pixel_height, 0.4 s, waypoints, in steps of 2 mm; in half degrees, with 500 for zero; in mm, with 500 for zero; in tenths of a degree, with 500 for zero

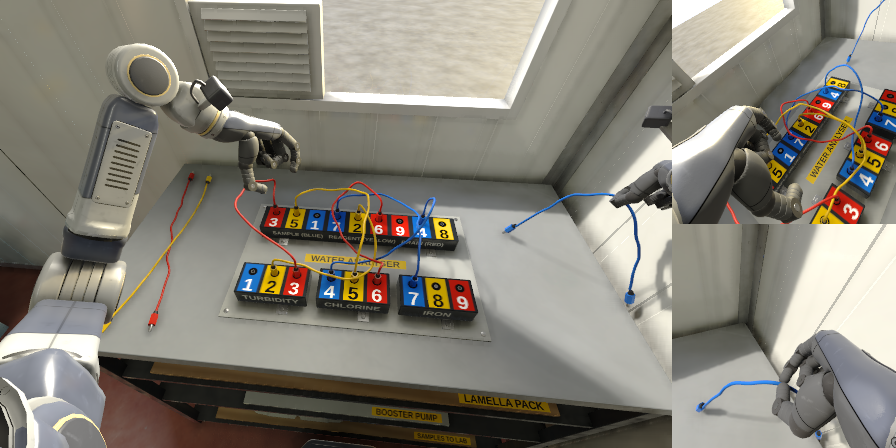R 527 383 417, -15 94 31, 84 -4 55, 0, tips 17 37 107, 19 52 109, 6 44 67, -10 42 59, -22 40 53. L -100 335 415, 26 94 -22, -62 -1 -79, 39, tips 15 -10 114, 15 -84 116, 7 -44 74, -10 -40 66, -22 -39 59. Base. Camera 1387, 0 73 68, 100 0 0

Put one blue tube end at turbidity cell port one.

R630171542509470500500t500504498i501496497m500500500r500500499l500500500 L337184527500499500501t499501500i500499500m500500500r500500500l500500500 B500500500
